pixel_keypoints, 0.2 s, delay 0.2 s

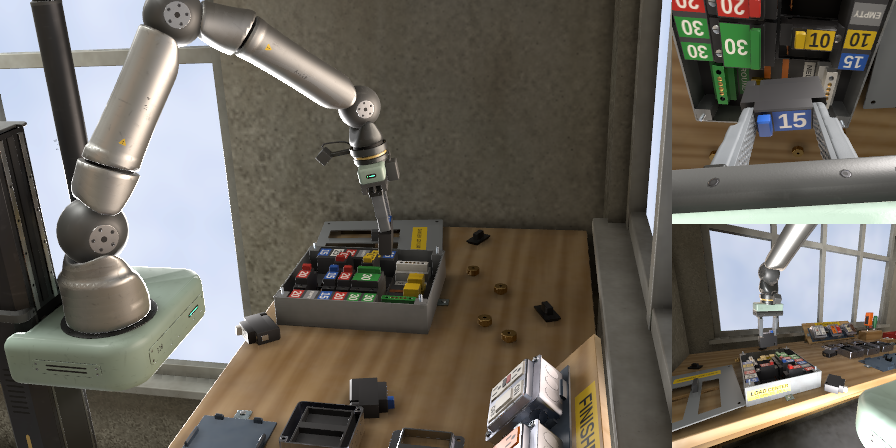R 93 -9 1504, 23 92 33, 10 -36 93, 49. Camera 703, -7 -93 -36

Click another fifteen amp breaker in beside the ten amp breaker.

R530419531541513533546496524
